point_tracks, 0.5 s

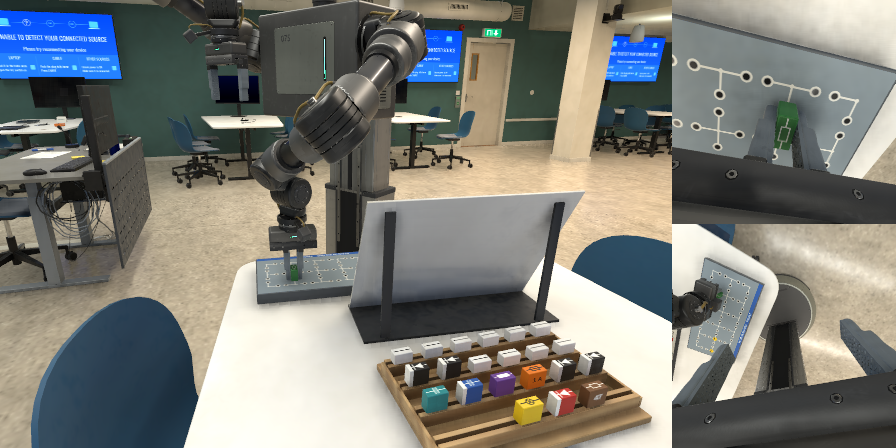R -270 -324 1031, 0 95 32, -75 -21 62, 110. L -103 123 1004, 0 95 32, -98 6 -18, 17. Base. Camera 479, 0 -95 -32
0: (224.0, 42.9, 0.992)
1: (244.0, 95.0, 0.990)
2: (213.5, 94.2, 1.071)
10: (291.3, 226.9, 0.966)
11: (285.5, 273.6, 1.001)
12: (300.4, 272.4, 1.008)
base: (0.000, 0.000, 0.000)

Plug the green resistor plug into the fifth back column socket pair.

0: (223.4, 42.8, 0.990)
1: (243.4, 95.1, 0.988)
2: (212.9, 94.3, 1.069)
10: (291.2, 224.6, 0.964)
11: (288.8, 271.2, 1.000)
12: (297.1, 270.5, 1.004)
base: (0.000, 0.000, -0.001)
